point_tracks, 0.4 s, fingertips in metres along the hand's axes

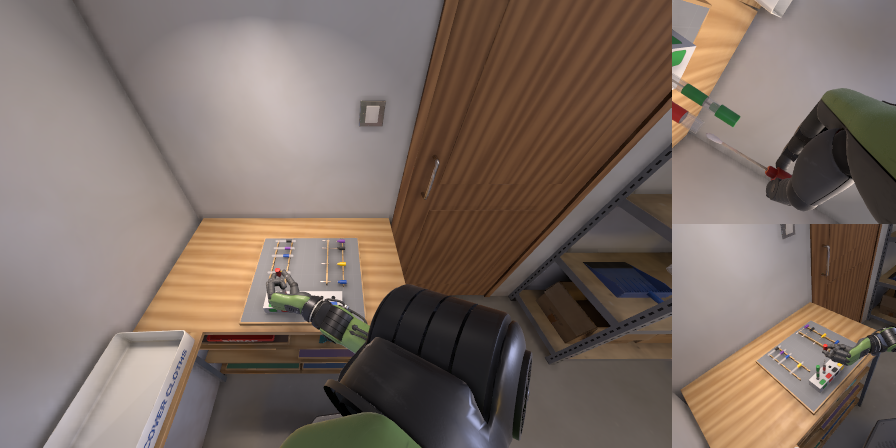R -165 150 651, -36 -65 67, -93 25 -26, 4, tips 15 33 125, 16 60 126, 6 44 72, -10 40 64. Base. Head -51 44. Camera 759, 0 -72 -69
0: (287.3, 312.5, 0.570)
1: (282.3, 273.4, 0.654)
2: (274.0, 276.0, 0.648)
3 thumb: (0.015, 0.033, 0.125)
4 index: (0.016, 0.060, 0.126)
5 middle: (0.006, 0.044, 0.072)
6 ring: (-0.010, 0.040, 0.064)
base: (0.000, 0.000, 0.000)
head: (-0.888, 0.768)

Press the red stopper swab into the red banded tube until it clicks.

0: (287.4, 315.4, 0.580)
1: (282.3, 276.7, 0.664)
2: (275.5, 278.7, 0.659)
3 thumb: (0.015, 0.035, 0.124)
4 index: (0.016, 0.057, 0.125)
